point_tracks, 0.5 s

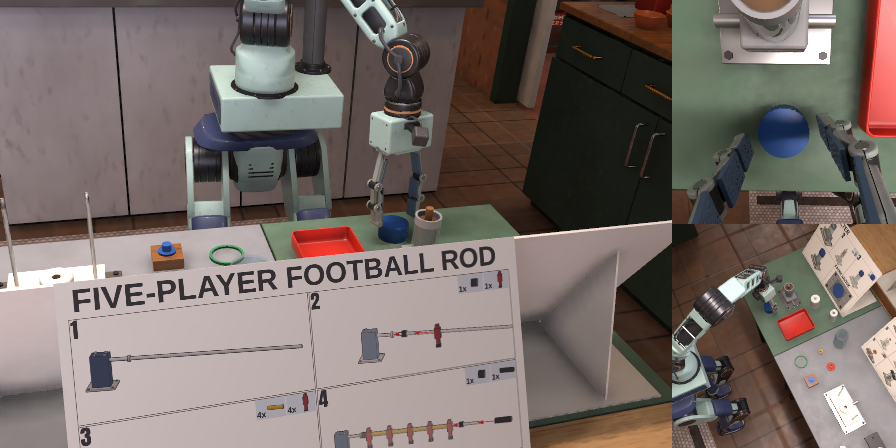R 108 -25 1330, -3 91 42, -84 21 -50, 70. Camera 686, 7 -87 -50
0: (398.8, 146.3, 1.279)
1: (413.7, 204.3, 1.352)
2: (374.3, 214.0, 1.307)

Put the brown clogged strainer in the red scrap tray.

0: (404.1, 104.9, 1.246)
1: (426.2, 173.1, 1.276)
2: (391.0, 177.3, 1.247)
